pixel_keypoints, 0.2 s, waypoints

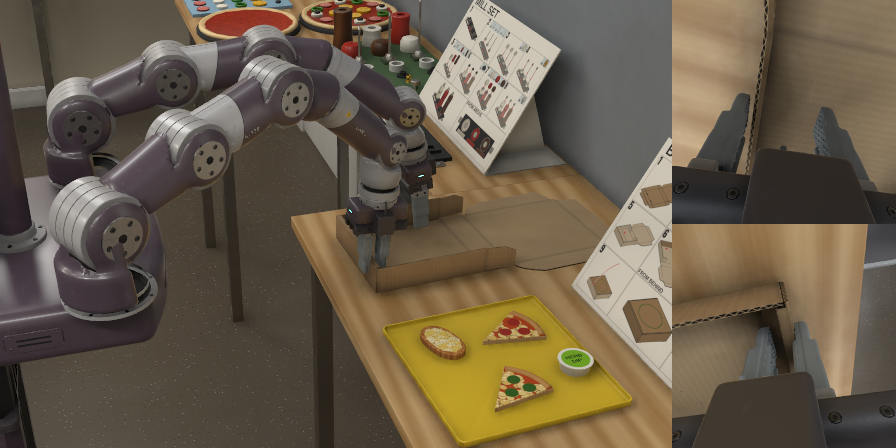R 63 68 1765, -6 88 46, -94 10 -32, 19. L 147 -23 1916, 11 82 57, 34 50 -79, 59. Base. Camera 1896, -1 -87 -49

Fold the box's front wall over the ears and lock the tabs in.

R540467501541558499525561501 L566375491574469494565453482 B500500500
